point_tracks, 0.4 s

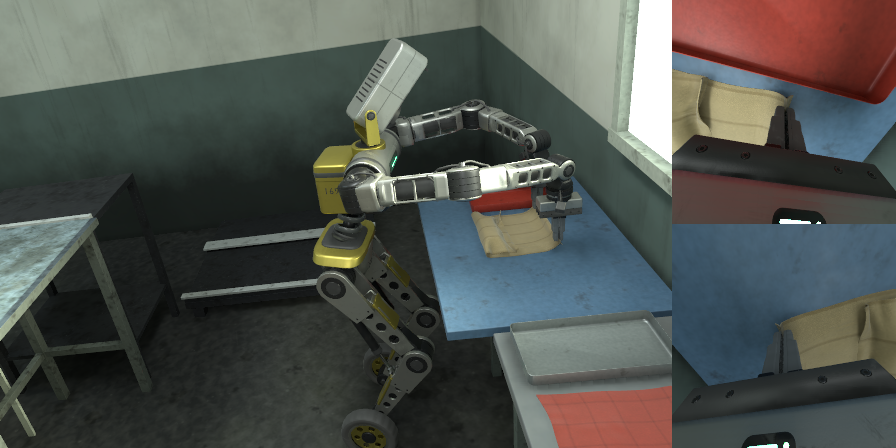R 622 33 1615, 15 88 46, -99 11 11, 2. L 628 -62 1799, 15 88 46, 99 -11 -11, 2. Base. Camera 897, -15 -88 -46
0: (557.9, 196.3, 1.560)
1: (560.9, 234.3, 1.614)
2: (552.8, 235.2, 1.616)
10: (536.3, 167.7, 1.744)
11: (539.6, 202.7, 1.798)
12: (532.3, 203.5, 1.800)
base: (0.000, 0.000, 0.000)

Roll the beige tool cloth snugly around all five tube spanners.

0: (541.8, 171.2, 1.529)
1: (545.0, 210.8, 1.582)
2: (537.5, 211.6, 1.585)
10: (522.3, 145.7, 1.715)
11: (525.7, 182.0, 1.768)
12: (519.1, 182.8, 1.770)
